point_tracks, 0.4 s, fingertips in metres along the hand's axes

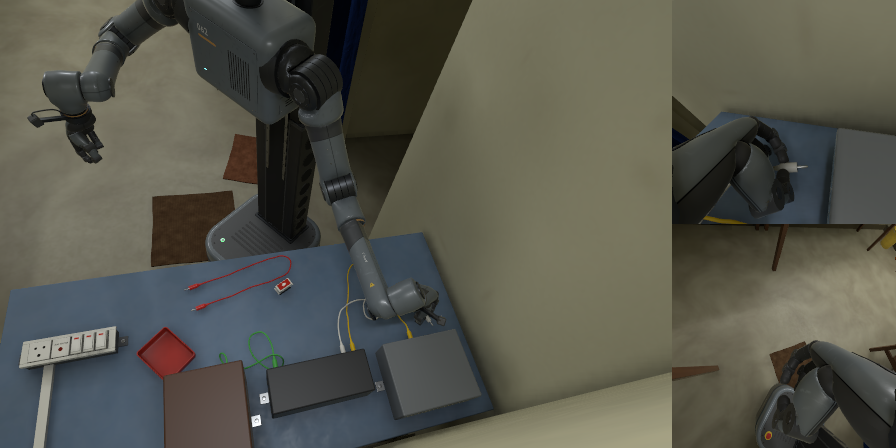R -645 -166 1046, 26 81 52, -68 -23 70, 6, tips 17 30 108, 25 62 109, 6 44 75, -13 40 67. L 250 260 1100, 6 75 66, -54 58 -61, 0, tips 17 -34 107, 25 -55 108, 6 -45 63, -14 -43 56. Base. Camera 1049, 15 -53 -83
0: (67.1, 118.8, 0.984)
1: (96.1, 161.9, 1.037)
2: (93.7, 160.8, 1.056)
3 thumb: (0.017, 0.030, 0.108)
4 index: (0.025, 0.062, 0.109)
5 middle: (0.006, 0.044, 0.075)
6 ring: (-0.013, 0.040, 0.067)
10: (427.5, 287.8, 1.021)
11: (422.2, 317.7, 1.094)
12: (425.0, 312.6, 1.106)
13 thumb: (0.017, -0.034, 0.107)
14 index: (0.025, -0.055, 0.108)
15 middle: (0.006, -0.045, 0.063)
16 ring: (-0.014, -0.043, 0.056)
base: (0.000, 0.000, 0.000)

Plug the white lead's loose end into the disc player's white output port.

0: (67.1, 118.8, 0.984)
1: (96.1, 161.9, 1.038)
2: (93.7, 160.8, 1.056)
5 middle: (0.006, 0.043, 0.075)
6 ring: (-0.013, 0.040, 0.066)
10: (426.8, 281.7, 1.001)
11: (422.2, 311.9, 1.076)
12: (425.6, 306.9, 1.087)
13 thumb: (0.019, -0.040, 0.105)
14 index: (0.025, -0.050, 0.105)
16 ring: (-0.013, -0.043, 0.056)
